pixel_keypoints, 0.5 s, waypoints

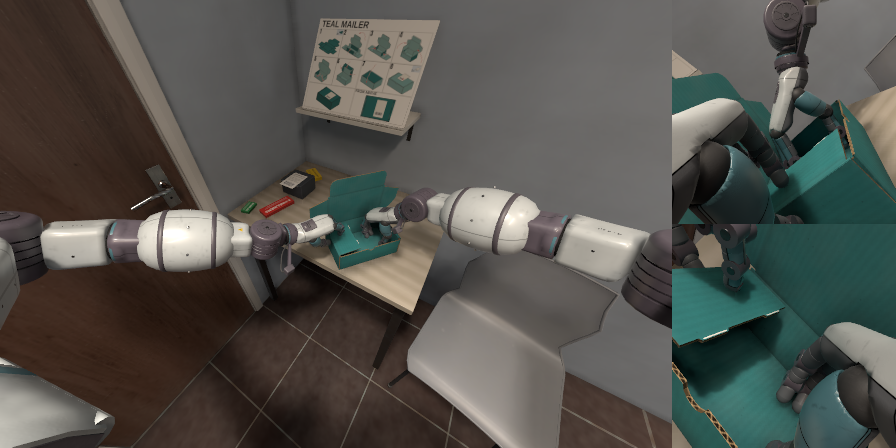R 147 54 847, -1 72 70, -67 -52 53, 41, tips 20 29 152, 29 90 154, 6 90 154. L -8 44 773, 38 28 88, -76 64 12, 19, tips 21 -29 153, 23 -82 154, 9 -55 83. Base. Head 18 44. Camera 1425, 0 -72 -69

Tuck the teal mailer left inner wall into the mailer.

R542491519545533513531518520t501497501i500500500m499501500 L489497532493523523499516533t500494500i500502500m500500505 B500500500
